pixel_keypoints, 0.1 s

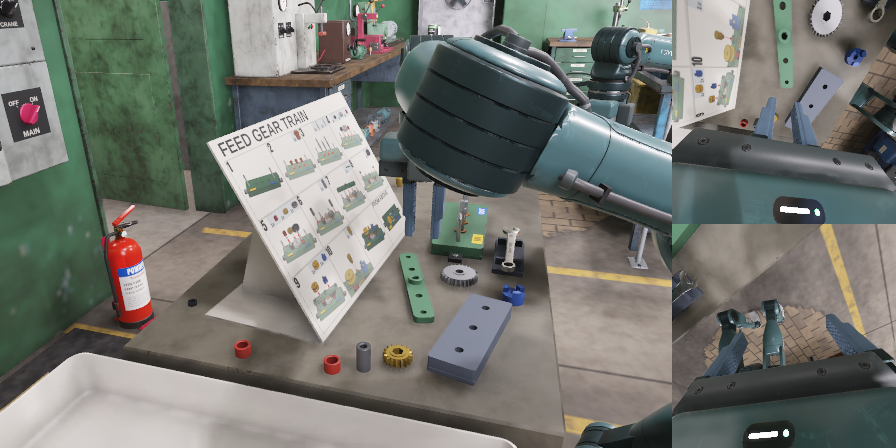R 484 -113 974, 2 92 39, 61 -32 72, 110. L 115 4 689, 2 92 39, 95 10 -28, 22. Base. Camera 1274, -2 -92 -39

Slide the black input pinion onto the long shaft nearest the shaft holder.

R767311500747421500764397500 L580387446594528448560523449 B500500500
